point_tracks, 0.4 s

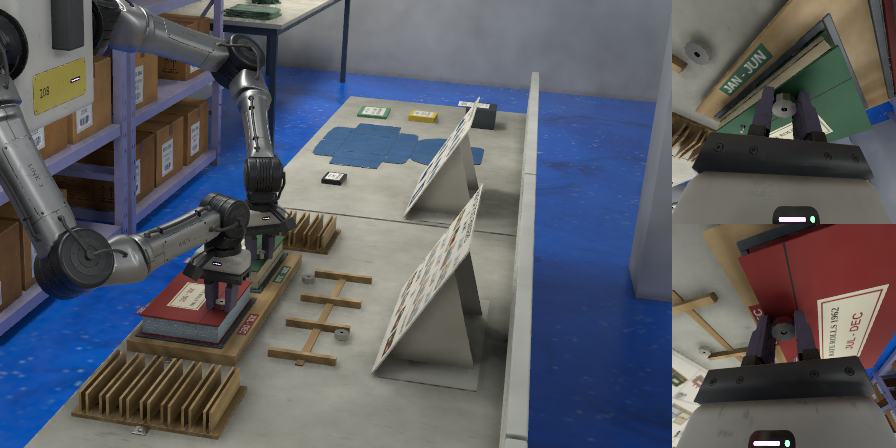R -217 146 1898, -6 94 33, -96 -15 24, 26. L -165 61 2150, -7 94 33, -88 10 -46, 26. Base. Camera 862, 6 -94 -33
0: (222.0, 241.1, 1.858)
1: (232.0, 302.3, 1.892)
2: (209.2, 298.2, 1.903)
10: (260.5, 198.2, 2.110)
11: (248.3, 252.5, 2.139)
12: (268.1, 250.0, 2.161)
base: (0.000, 0.000, 0.000)

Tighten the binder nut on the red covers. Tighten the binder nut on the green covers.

0: (221.5, 241.5, 1.858)
1: (236.1, 303.6, 1.890)
2: (204.0, 297.8, 1.906)
10: (260.5, 198.1, 2.111)
11: (244.1, 252.7, 2.136)
12: (272.1, 249.4, 2.166)
